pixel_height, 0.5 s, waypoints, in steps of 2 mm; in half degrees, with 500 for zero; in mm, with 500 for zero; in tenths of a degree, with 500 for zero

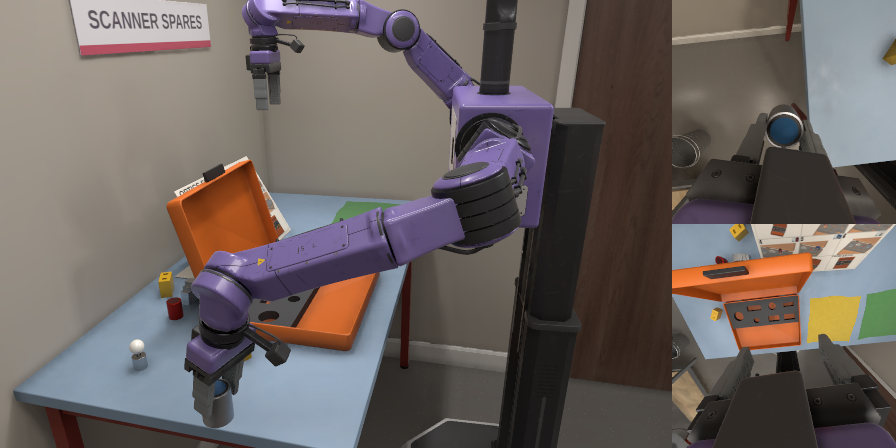R -172 158 1262, 0 100 0, 18 0 98, 94. L -194 511 607, -21 97 12, 52 0 85, 47. Base. Camera 1453, -1 36 93, 100 2 0

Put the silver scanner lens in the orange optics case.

R268101648500500500500 L247315476501503500490 B500500500
